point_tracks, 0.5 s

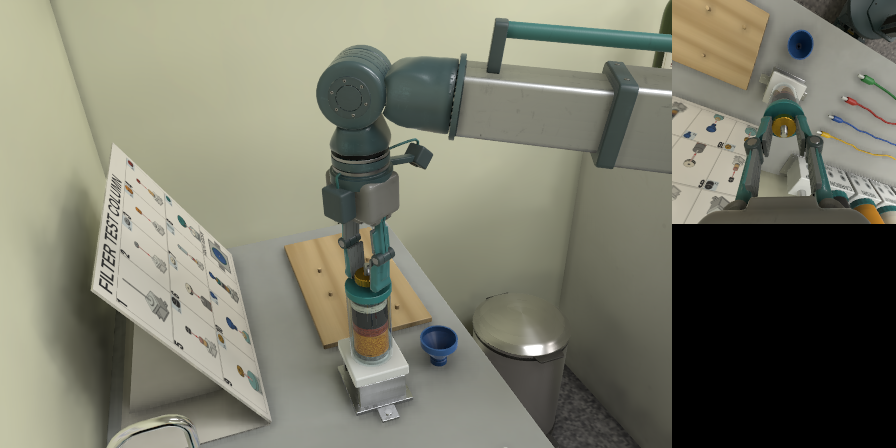R 38 56 695, 8 86 51, 68 33 -66, 30. Camera 600, -8 -86 -51
0: (361.0, 180.7, 0.634)
1: (352.0, 261.6, 0.711)
2: (381.2, 277.2, 0.679)

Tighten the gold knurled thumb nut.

0: (361.2, 180.9, 0.634)
1: (370.0, 264.9, 0.702)
2: (362.4, 273.7, 0.688)
